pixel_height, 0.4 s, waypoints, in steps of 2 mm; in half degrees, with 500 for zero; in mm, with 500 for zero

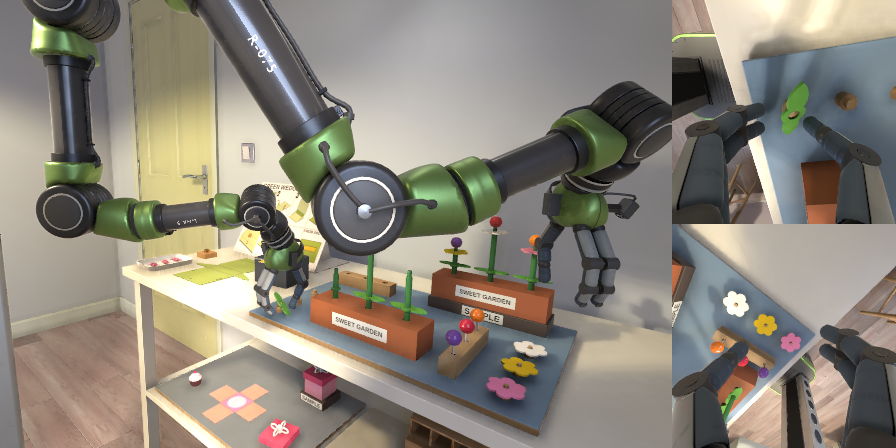R 344 168 537, 0 100 0, 9 0 -100, 79, tips 0 -49 146, 12 47 147, -12 47 147. L -114 320 809, -7 100 3, 79 3 62, 41, tips 0 30 145, 12 -29 146, -12 -29 146. Camera 1114, 0 16 99, 100 -3 0

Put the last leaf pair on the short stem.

R565282473500500500501t500500500i500500500m500500500 L278305395498500503501t500500500i500500500m500500500
